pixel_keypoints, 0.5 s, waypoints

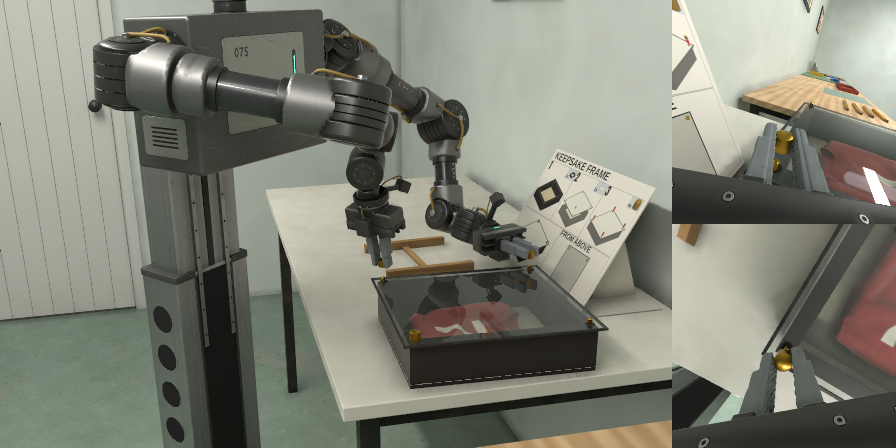R 93 73 1466, 17 87 45, 78 16 -61, 17. L 402 58 1510, 43 25 -87, -90 16 -40, 17. Base. Camera 639, -4 -95 -29

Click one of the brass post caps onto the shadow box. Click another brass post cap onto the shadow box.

R536483504538558502551563504 L655522502685547502696543501 B500500500
